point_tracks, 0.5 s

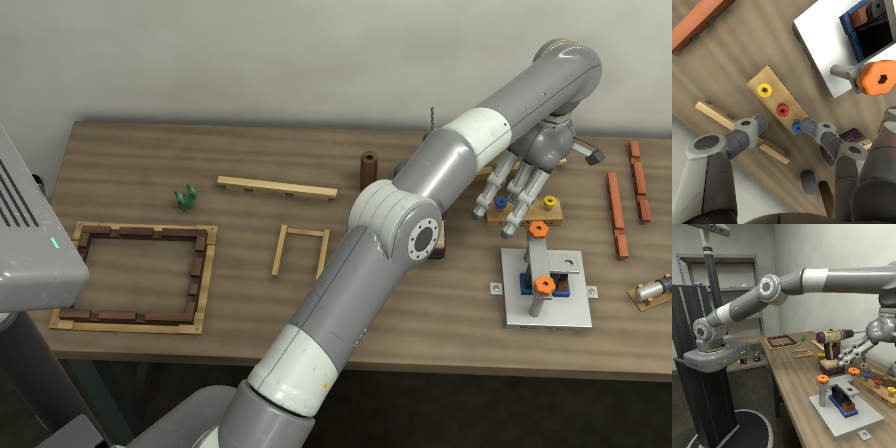R 348 -71 1493, -1 59 81, -64 61 -46, 44, tips 0 -35 176, 30 125 157, 0 33 178, -30 124 157. Base. Camera 1282, -1 -57 -82
0: (543.1, 138.2, 1.396)
1: (538.3, 172.8, 1.507)
2: (519.2, 193.8, 1.478)
3: (0.000, -0.035, 0.176)
4: (0.030, 0.125, 0.157)
5: (0.000, 0.033, 0.178)
6: (-0.030, 0.124, 0.157)
base: (0.000, 0.000, 0.000)

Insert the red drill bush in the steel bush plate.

0: (540.5, 151.1, 1.422)
1: (532.2, 188.3, 1.528)
2: (521.0, 200.7, 1.511)
3: (0.000, -0.023, 0.176)
4: (0.030, 0.124, 0.157)
5: (0.000, 0.021, 0.178)
